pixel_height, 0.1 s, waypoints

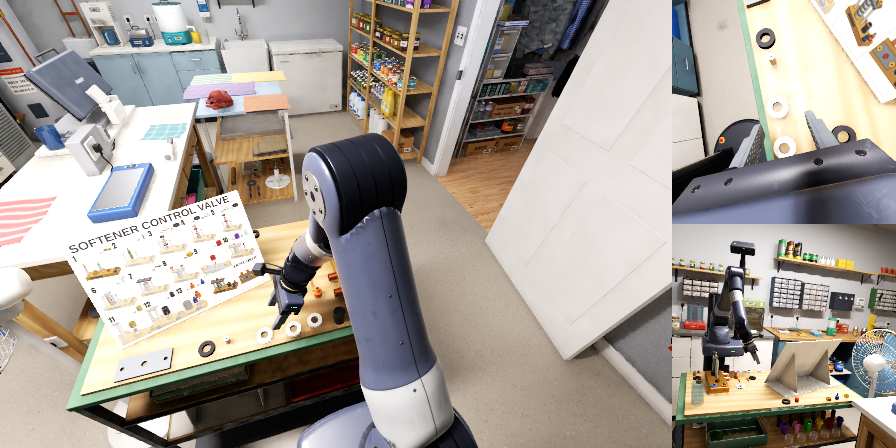R -159 668 379, -44 89 -15, -31 0 95, 60. Base. Camera 759, 0 68 73, 100 0 0

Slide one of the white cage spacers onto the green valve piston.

R263324066499500500500 B500500500
